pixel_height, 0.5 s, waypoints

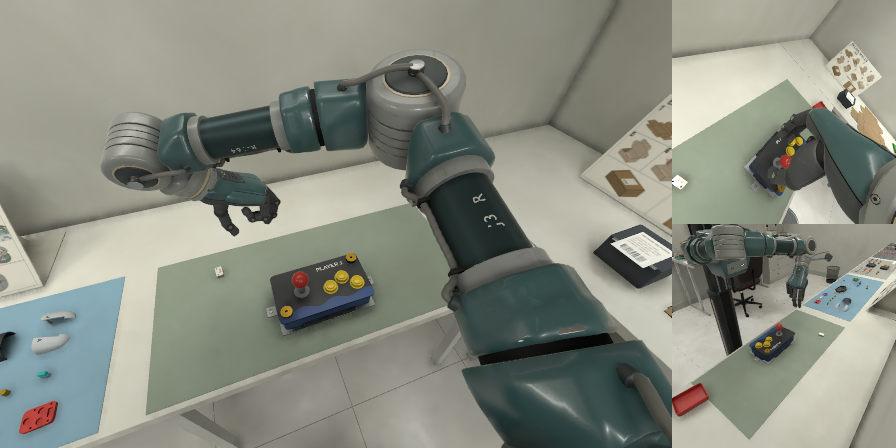R -161 385 378, -1 100 0, 81 0 59, 45, tips 15 16 124, 24 76 126, 6 77 125, -10 40 66, -22 39 60. Base. Head -20 46. Camera 608, 0 72 70, 100 0 0

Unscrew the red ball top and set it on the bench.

R285235216499601500497t500502500i500500500m500499500r500500500l500500500 B500500500
